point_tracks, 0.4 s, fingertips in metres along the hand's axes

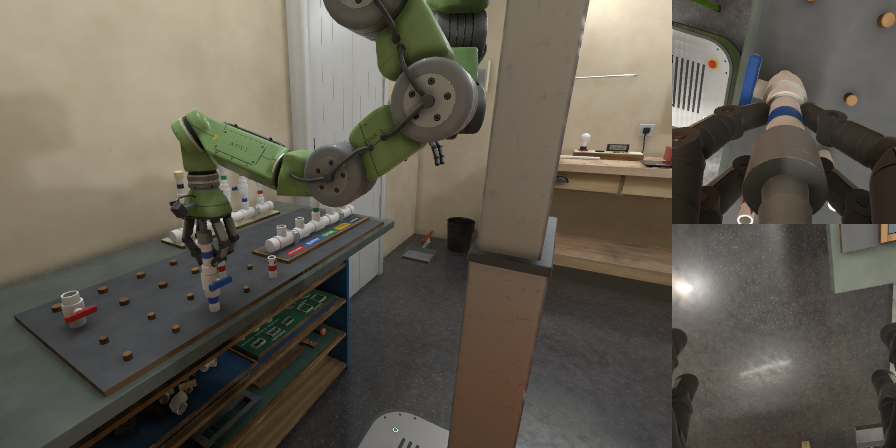R 305 -232 1232, 2 95 32, -74 -20 64, 126, tips 18 -74 147, 18 74 147, -18 74 147, -18 -74 147. L -259 70 725, 2 96 29, -95 -7 30, 16, tips 19 16 146, 18 -16 145, -18 -7 142, -18 6 143. Base. Camera 417, -2 -95 -31
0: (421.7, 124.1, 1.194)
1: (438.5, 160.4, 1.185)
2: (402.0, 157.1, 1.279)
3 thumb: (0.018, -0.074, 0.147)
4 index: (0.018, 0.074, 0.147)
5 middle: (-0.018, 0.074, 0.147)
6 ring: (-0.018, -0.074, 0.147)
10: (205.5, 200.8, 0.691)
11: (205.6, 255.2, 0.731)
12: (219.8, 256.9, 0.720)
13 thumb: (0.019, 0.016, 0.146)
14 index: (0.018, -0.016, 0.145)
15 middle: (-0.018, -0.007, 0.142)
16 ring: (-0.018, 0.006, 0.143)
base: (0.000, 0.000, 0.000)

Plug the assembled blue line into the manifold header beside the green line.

0: (421.2, 123.9, 1.194)
1: (438.2, 160.2, 1.185)
2: (401.7, 157.1, 1.279)
10: (206.8, 209.6, 0.693)
11: (211.1, 263.5, 0.732)
12: (219.1, 264.4, 0.726)
13 thumb: (0.019, 0.007, 0.144)
14 index: (0.018, -0.002, 0.141)
15 middle: (-0.018, -0.004, 0.141)
16 ring: (-0.018, 0.004, 0.142)
